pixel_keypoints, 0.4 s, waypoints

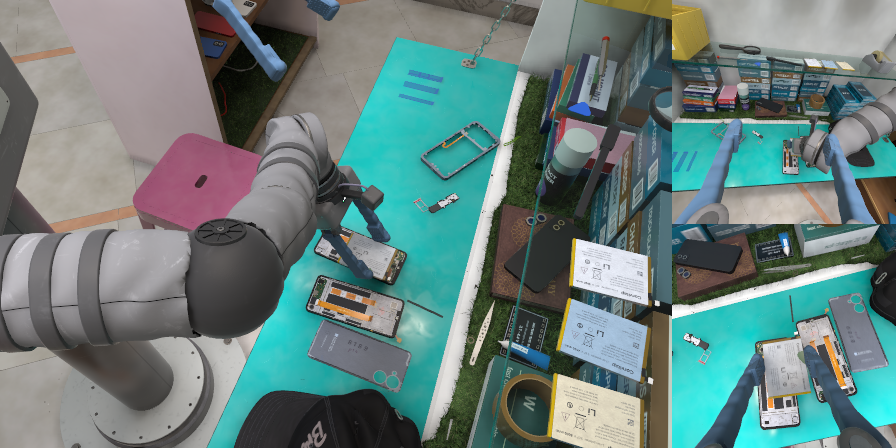R 59 48 895, 46 64 62, -42 77 -49, 62. L -44 -253 718, 76 62 20, -49 75 -45, 124. Camera 848, 0 -54 -84

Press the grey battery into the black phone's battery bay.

R488458555527502548511549556 L397135500438270500493177500
